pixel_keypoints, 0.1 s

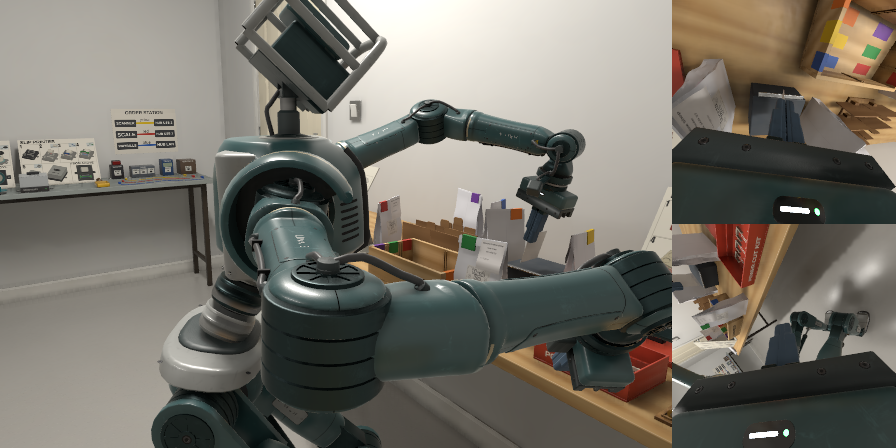R 287 172 624, 6 53 84, -6 85 -53, 0. L 428 26 1088, -15 88 46, -51 -47 72, 0. Base. Camera 435, 0 -97 -22

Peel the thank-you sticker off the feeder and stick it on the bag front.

R762652500 L712442500688512502697521498
